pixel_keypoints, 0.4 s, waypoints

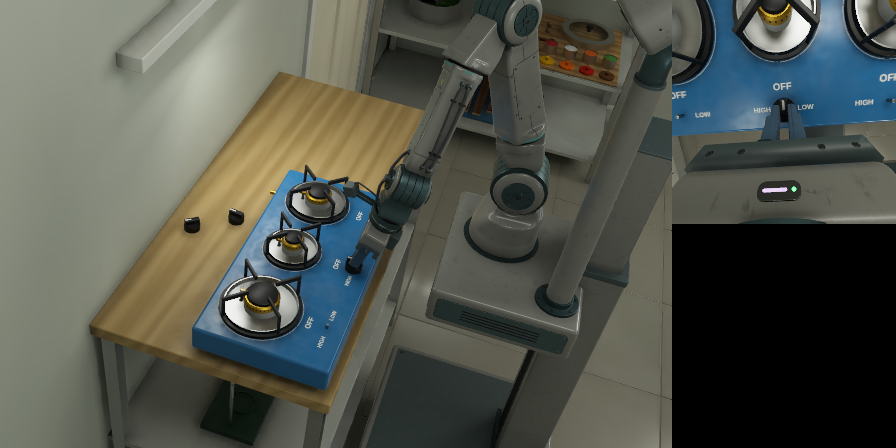R 43 70 1661, -40 62 68, 30 -61 73, 11. Base. Camera 1246, 11 -74 -66

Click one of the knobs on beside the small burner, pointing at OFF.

R545499503518558505521549500
